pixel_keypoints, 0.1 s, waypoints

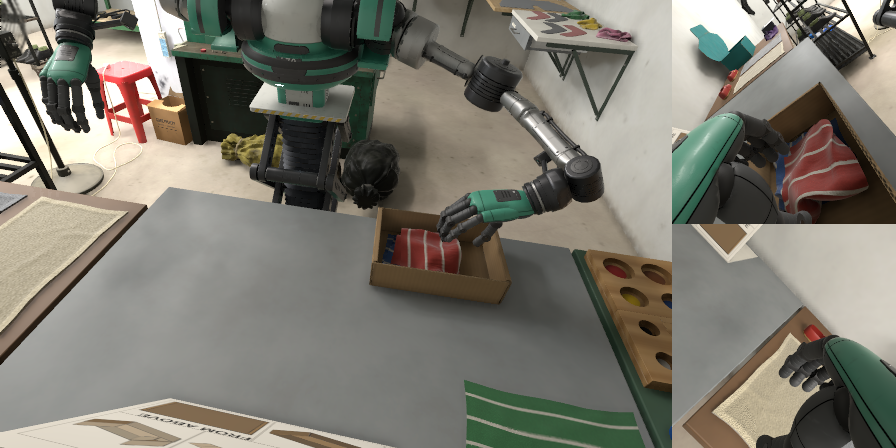R -492 -211 747, -5 82 56, 7 57 -82, 60, tips 15 9 125, 21 85 125, 4 84 126, -13 85 122, -28 87 109. L 245 21 728, -34 70 63, 94 32 14, 60, tips 15 -9 124, 21 -84 125, 4 -84 125, -12 -85 121, -28 -87 109. Base. Camera 1357, 5 -76 -65

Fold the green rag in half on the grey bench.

R235246501265333501246353501t500500500m500500500l500501500 L665430475644512477610494477t500500500i500500500m500500500r500500500l500501500 B500499500
